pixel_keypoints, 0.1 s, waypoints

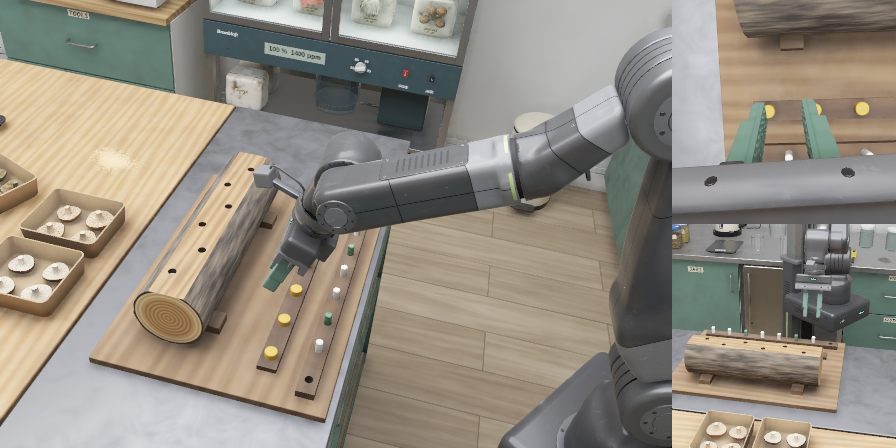R -89 73 938, -47 63 62, 18 -61 77, 30. Camera 838, 9 -77 -64

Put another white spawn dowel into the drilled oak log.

R517565539475651537481616536
